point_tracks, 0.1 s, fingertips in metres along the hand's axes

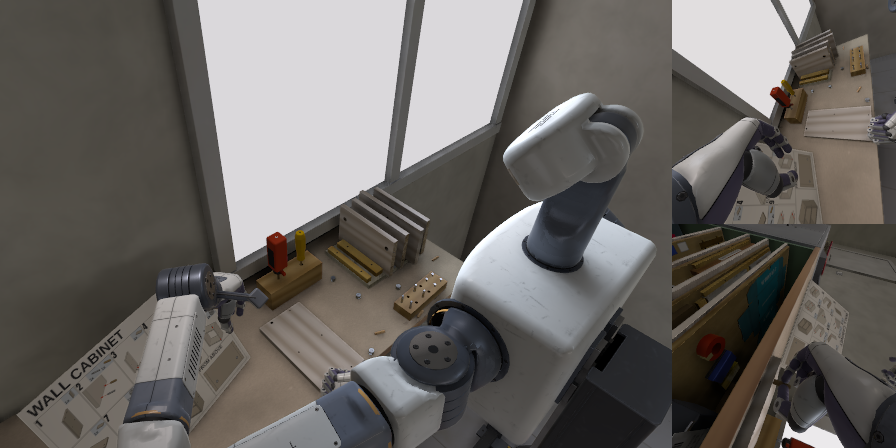R -13 373 1118, -51 -16 84, -83 33 -44, 0, tips 18 36 106, 19 54 107, 7 44 68, -10 42 60, -21 40 54. L -200 182 885, -3 77 64, -12 63 -77, 26, tips 15 -26 125, 24 -67 125, 6 -67 125, -10 -40 66, -21 -39 60. Base. Camera 1031, 4 -77 -64
0: (356.8, 399.8, 1.017)
1: (333.1, 374.1, 1.122)
2: (326.2, 378.0, 1.114)
3 thumb: (0.018, 0.036, 0.106)
4 index: (0.019, 0.054, 0.107)
5 middle: (0.007, 0.044, 0.068)
6 ring: (-0.010, 0.042, 0.060)
7 little: (-0.021, 0.040, 0.054)
10: (223.6, 273.8, 0.808)
11: (227.6, 326.9, 0.867)
12: (234.6, 308.0, 0.903)
13 thumb: (0.015, -0.026, 0.125)
14 index: (0.024, -0.067, 0.125)
15 middle: (0.006, -0.067, 0.125)
16 ring: (-0.010, -0.040, 0.066)
17 little: (-0.021, -0.039, 0.060)
base: (0.000, 0.000, 0.000)

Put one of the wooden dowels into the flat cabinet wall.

0: (356.7, 400.5, 1.018)
1: (333.2, 374.7, 1.124)
2: (326.1, 378.7, 1.115)
3 thumb: (0.018, 0.038, 0.105)
4 index: (0.019, 0.051, 0.106)
6 ring: (-0.010, 0.042, 0.059)
7 little: (-0.021, 0.041, 0.054)
10: (223.7, 273.9, 0.809)
11: (227.7, 326.9, 0.868)
12: (234.7, 308.1, 0.903)
15 middle: (0.007, -0.068, 0.125)
17 little: (-0.021, -0.039, 0.059)
